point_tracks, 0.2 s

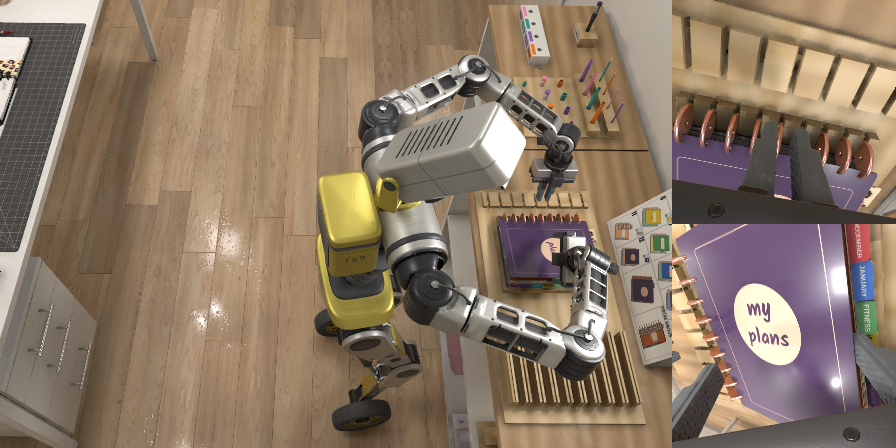R 577 87 1598, -1 1 100, -2 100 -1, 106. L 576 -78 1706, -2 66 75, 100 1 1, 12. Base. Camera 2310, 1 -51 -86
0: (575.5, 258.9, 1.478)
1: (557.2, 232.4, 1.599)
2: (556.6, 280.8, 1.598)
10: (554.8, 163.3, 1.616)
11: (548.3, 195.0, 1.706)
12: (536.7, 194.9, 1.706)
base: (0.000, 0.000, 0.000)

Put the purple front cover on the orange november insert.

0: (575.4, 264.3, 1.478)
1: (557.2, 237.3, 1.598)
2: (556.5, 285.7, 1.597)
10: (556.2, 179.8, 1.606)
11: (548.2, 205.8, 1.707)
12: (536.7, 205.7, 1.706)
